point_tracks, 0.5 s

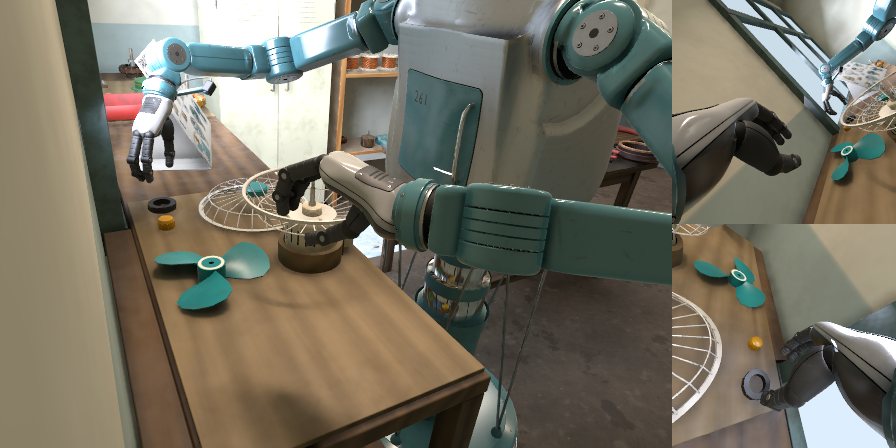R -353 -111 909, -6 88 46, -22 44 -87, 65, tips 15 6 124, 21 87 126, 4 87 125. L -37 -5 513, -63 43 64, 56 83 0, 28, tips 15 -25 125, 21 -68 125, 4 -69 125. Base. Camera 440, 6 -89 -46
0: (149.3, 106.7, 0.853)
1: (168.7, 160.3, 0.946)
2: (144.8, 174.8, 0.871)
3: (0.015, 0.006, 0.124)
4: (0.021, 0.087, 0.126)
5: (0.004, 0.087, 0.125)
10: (376.3, 163.6, 0.436)
11: (314.5, 236.6, 0.513)
12: (290.4, 200.9, 0.513)
13: (0.015, -0.025, 0.125)
14: (0.021, -0.068, 0.125)
15: (0.004, -0.069, 0.125)
base: (0.000, 0.000, 0.000)

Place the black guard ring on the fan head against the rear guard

0: (151.6, 126.4, 0.870)
1: (169.9, 177.2, 0.962)
2: (146.6, 192.7, 0.888)
3: (0.015, 0.007, 0.125)
10: (376.4, 163.8, 0.436)
11: (314.7, 236.7, 0.514)
12: (290.6, 200.9, 0.514)
15: (0.004, -0.068, 0.125)
